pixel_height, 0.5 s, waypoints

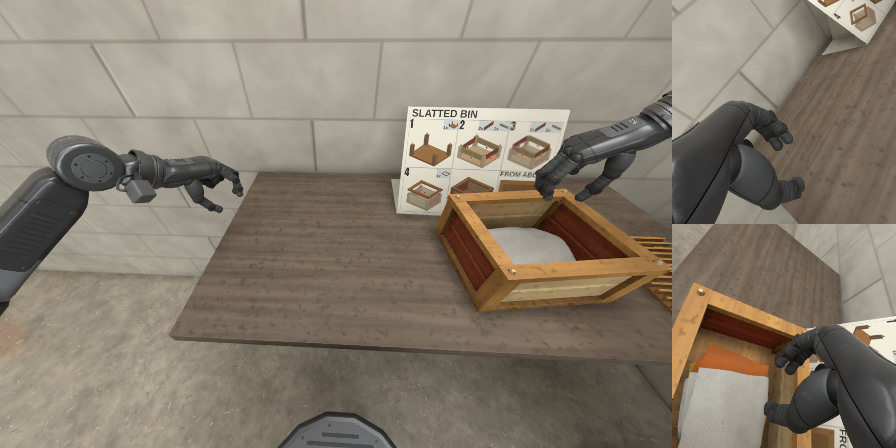R 438 264 348, 5 100 -1, -96 5 26, 40, tips 15 19 124, 24 74 125, 6 74 125, -10 40 66, -21 39 60. L -253 319 408, 19 96 23, -61 30 -73, 40, tips 15 -19 124, 24 -74 125, 7 -74 125, -10 -41 66, -21 -39 59. Base. Head 3 35. Camera 471, -1 70 71, 100 1 0

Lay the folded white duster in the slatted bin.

R600190238502515505529t500485500i500515500m500515500r500500500l500500500 L226198152500500500501t500500500i500500500m500500500r500500500l500500500 E501500
